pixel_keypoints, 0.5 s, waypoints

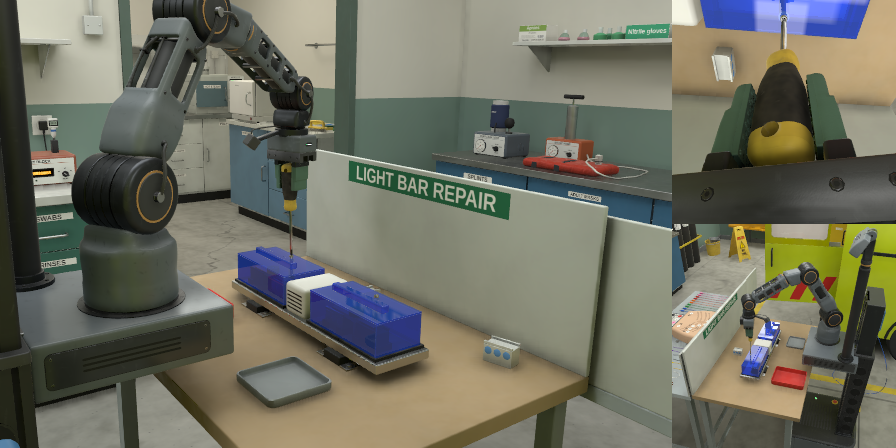R -95 -87 1395, -2 97 24, -77 -16 61, 33. Base. Camera 513, 2 -97 -23

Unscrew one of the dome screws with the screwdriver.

R455351499454438498456433500 B500500500
